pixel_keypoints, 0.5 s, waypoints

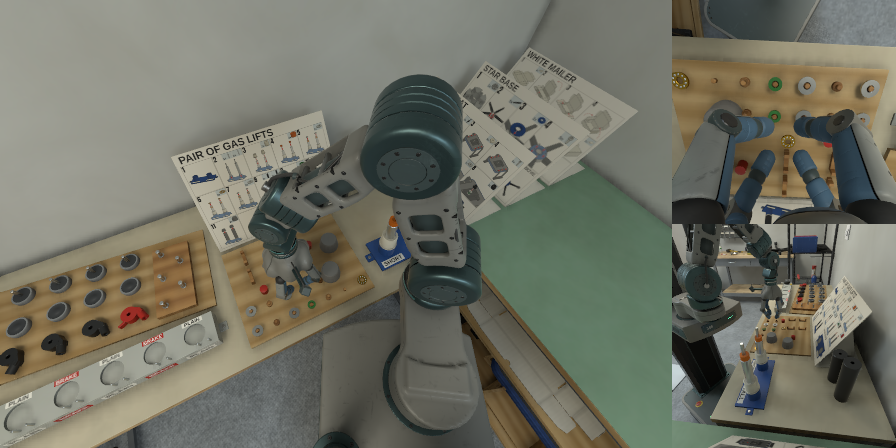R -105 132 727, 1 54 84, -96 -22 16, 38, tips 0 -28 158, 28 0 158, 0 29 158, -28 0 157. Base. Head 1 57. Camera 789, 0 -55 -84

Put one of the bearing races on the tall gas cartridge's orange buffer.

R440566544456599539438591536i500500500m500500500r500500500 B500500500 E500500
